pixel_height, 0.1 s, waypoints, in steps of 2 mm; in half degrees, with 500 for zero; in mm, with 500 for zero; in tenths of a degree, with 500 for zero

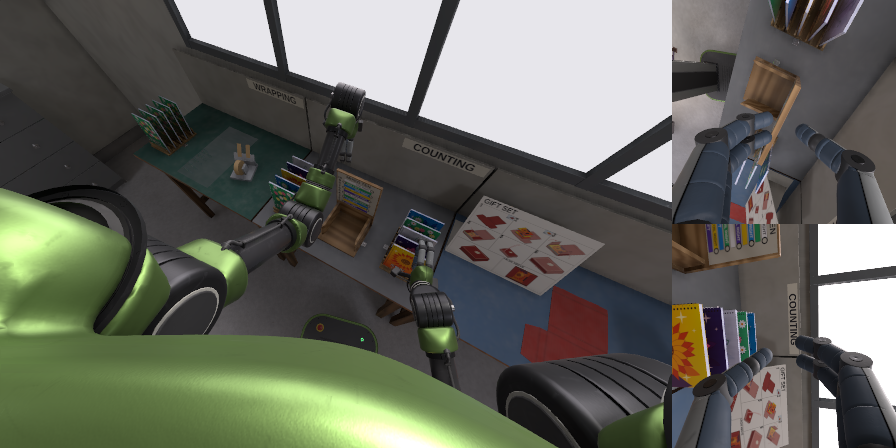R 264 648 263, 25 21 95, 6 -98 20, 25, tips 0 -22 145, 12 21 147, -12 21 147. L 40 598 600, -2 99 -12, 19 12 97, 25, tips 0 21 145, 12 -20 146, -12 -20 146. Base. Camera 1800, 0 88 47, 100 0 0

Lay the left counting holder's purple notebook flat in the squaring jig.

R421246576500500500501t500499500i500500500m500500500 L347154601500500500501t500501500i500500500m500500500 B500514495
